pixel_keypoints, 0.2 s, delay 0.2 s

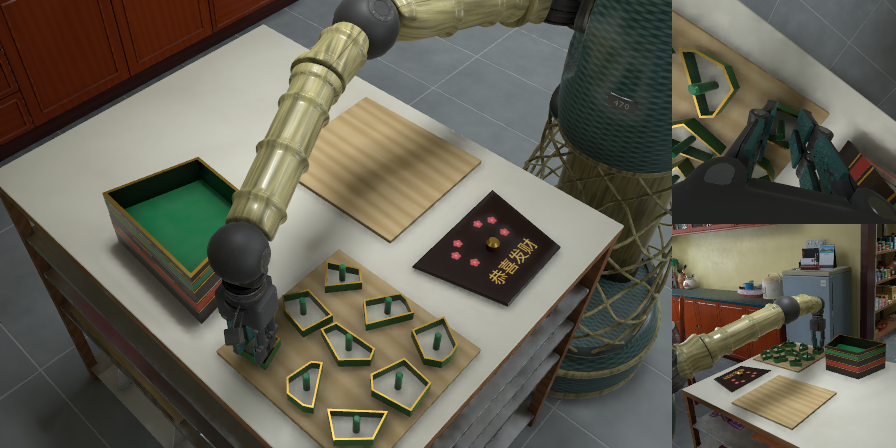R -134 193 1161, 1 66 75, -89 -34 30, 28. Base. Camera 1049, 0 -67 -74

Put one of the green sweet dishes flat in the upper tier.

R411611500423678503413671496 B500500500
